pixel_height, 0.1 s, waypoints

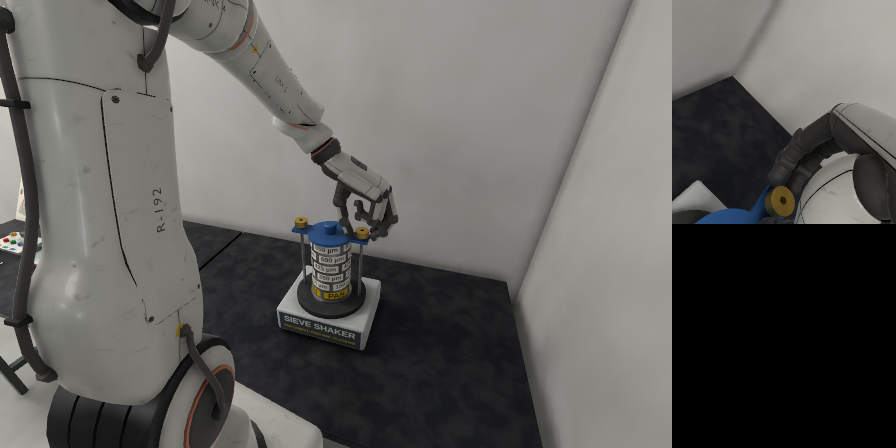R 61 370 618, -1 100 -2, 99 1 -10, 38, tips 22 36 176, 34 95 178, 8 95 178, -14 57 88, -31 58 79. Base. Camera 671, 0 50 87, 100 0 0

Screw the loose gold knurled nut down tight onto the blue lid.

R361229301501452500487t499510500i500491500m501492500r500500506l501497506 B500500500
